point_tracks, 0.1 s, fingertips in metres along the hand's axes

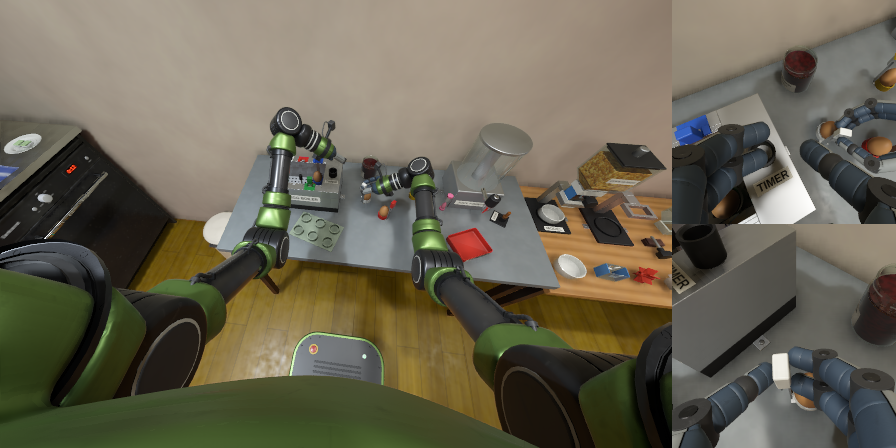R 119 -153 909, -50 -9 86, 73 -58 36, 9, tips 0 -14 146, 12 11 147, -12 11 147. L 1 -241 810, 39 0 92, 79 52 -33, 23, tips 0 21 145, 12 -19 147, -12 -20 147. Base. Camera 808, 0 -53 -85
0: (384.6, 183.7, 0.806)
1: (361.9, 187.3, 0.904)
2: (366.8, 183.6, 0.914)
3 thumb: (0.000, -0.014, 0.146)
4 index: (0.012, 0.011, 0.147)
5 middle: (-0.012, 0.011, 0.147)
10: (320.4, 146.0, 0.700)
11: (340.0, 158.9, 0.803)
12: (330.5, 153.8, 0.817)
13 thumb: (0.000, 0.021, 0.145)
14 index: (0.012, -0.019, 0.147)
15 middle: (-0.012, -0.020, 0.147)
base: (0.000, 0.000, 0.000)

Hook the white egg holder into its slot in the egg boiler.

0: (384.5, 183.6, 0.805)
1: (362.5, 186.6, 0.906)
2: (365.9, 184.1, 0.913)
3 thumb: (0.000, 0.001, 0.139)
4 index: (0.012, 0.002, 0.142)
5 middle: (-0.012, 0.002, 0.142)
10: (320.4, 146.0, 0.700)
11: (340.0, 158.9, 0.803)
12: (330.5, 153.8, 0.818)
14 index: (0.012, -0.020, 0.147)
15 middle: (-0.012, -0.019, 0.147)
